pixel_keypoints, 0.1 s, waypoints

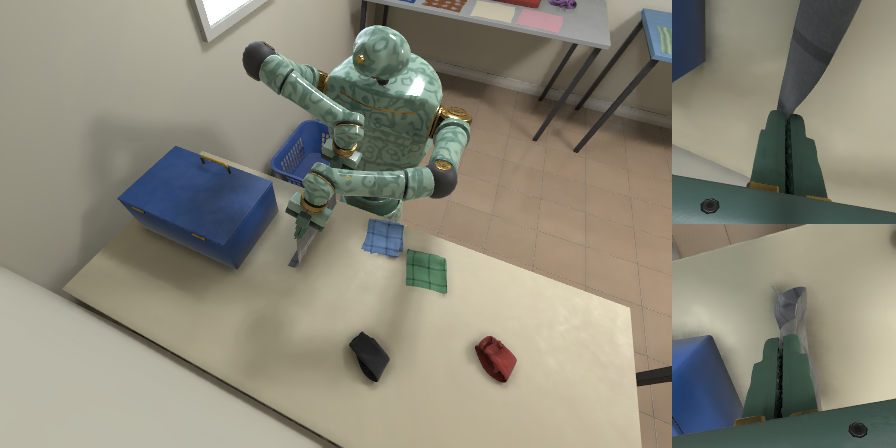R -1 -155 995, -18 49 85, 89 45 -8, 2. L -104 26 886, -34 61 71, 87 49 0, 2. Base. Camera 960, 1 -56 -83

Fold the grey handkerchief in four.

R514403522506439519510441520 L486485524475526522472523522 B500500500
